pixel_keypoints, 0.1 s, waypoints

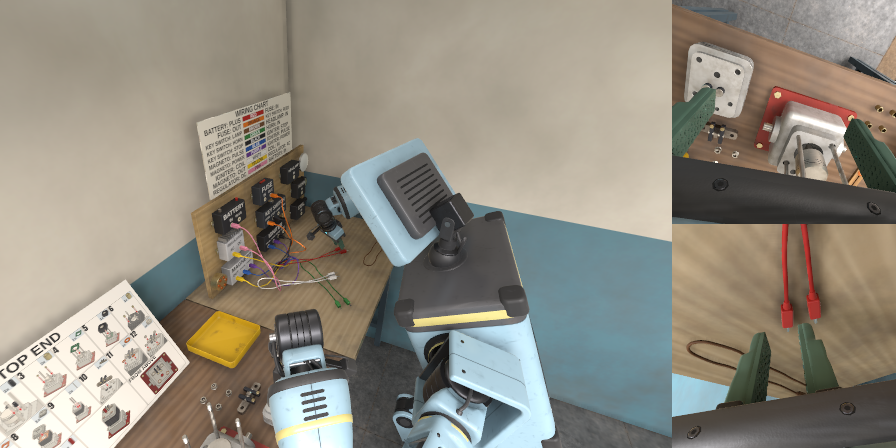R 12 84 1423, 33 62 71, -64 -41 65, 25. L -68 354 649, -4 86 52, -27 49 -83, 110. Base. Camera 870, 4 -85 -52

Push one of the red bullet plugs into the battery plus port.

R492506513505533514501528509 L463713500451824500475728500 B500500500
